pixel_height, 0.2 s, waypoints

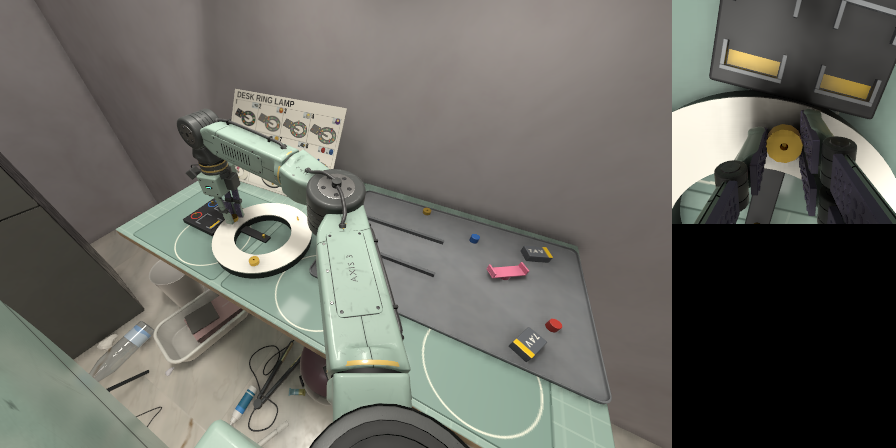R -293 473 547, 0 100 0, 25 0 97, 22. Base. Head 28 43. Camera 521, 0 68 73, 100 0 0

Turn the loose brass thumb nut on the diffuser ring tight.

R232214047500500499510 B499500500
